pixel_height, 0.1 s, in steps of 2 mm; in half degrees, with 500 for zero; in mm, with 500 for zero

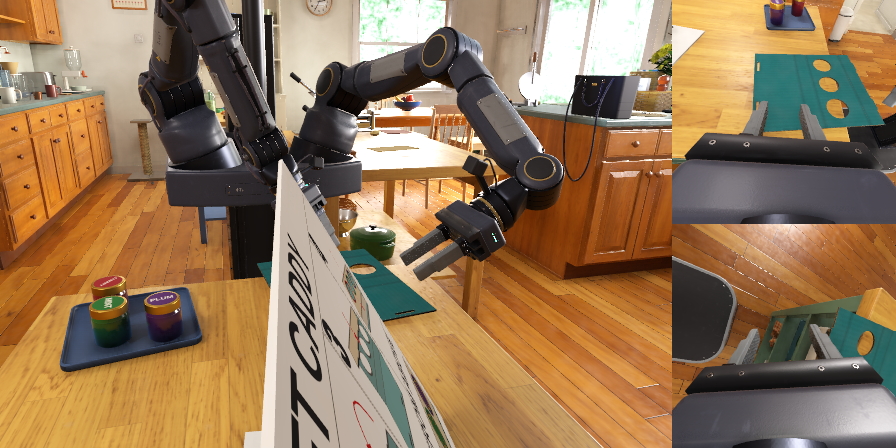R -28 336 874, 48 88 -5, 62 -38 -69, 72. L 122 275 637, -83 53 -19, -23 -1 97, 45. Camera 1131, 0 32 95, 100 -1 0

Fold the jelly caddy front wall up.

R320245396499501500500 L409272420500501500500
